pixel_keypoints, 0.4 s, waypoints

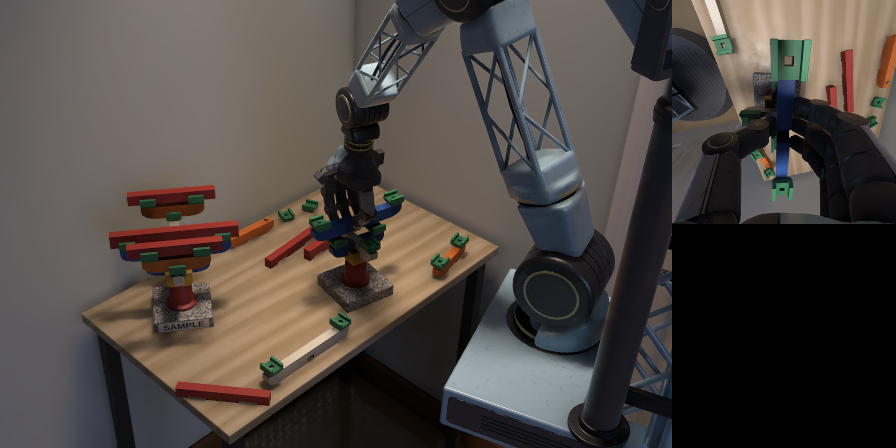R 33 -16 1854, -6 78 63, -54 -55 63, 13, tips 0 -19 176, 30 17 178, 0 17 178, -30 18 178. Camera 1226, 1 -83 -56

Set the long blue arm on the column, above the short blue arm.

R517424502517496505512488500t500521491i500489496m500488496r500489496
